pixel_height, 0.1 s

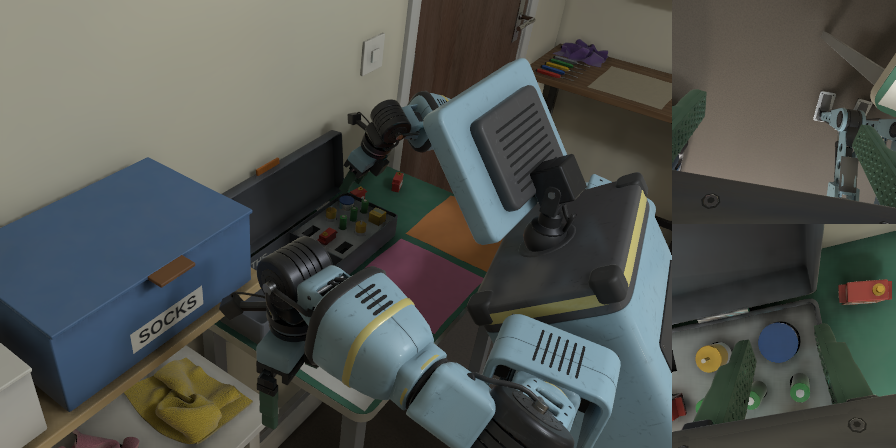R 84 848 1341, -33 91 24, 59 0 81, 45. L -20 734 624, 0 100 0, 44 0 90, 110. Base. Camera 966, 3 59 81, 100 -6 0

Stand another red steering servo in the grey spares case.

R357172126497506496503 L291386232 B500500500
